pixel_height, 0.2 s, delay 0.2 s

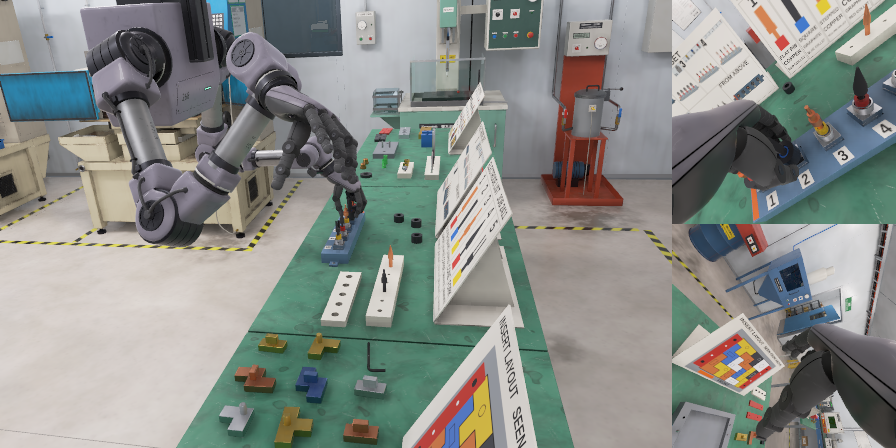R -46 222 727, -9 82 -57, 89 -19 -41, 96, tips 15 -12 123, 26 105 124, 5 106 125, -16 106 122, -40 102 103. L 6 600 1571, -1 100 -1, -98 -1 22, 31, tips 15 -24 124, 23 -71 126, 5 -70 125, -11 -40 62, -27 -37 56. Base. Camera 666, -2 38 93, 100 6 0

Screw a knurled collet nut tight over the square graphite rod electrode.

R312177443 L348211065501527499481t501489498i499509498m500505499r500500503l500500502 B500500500
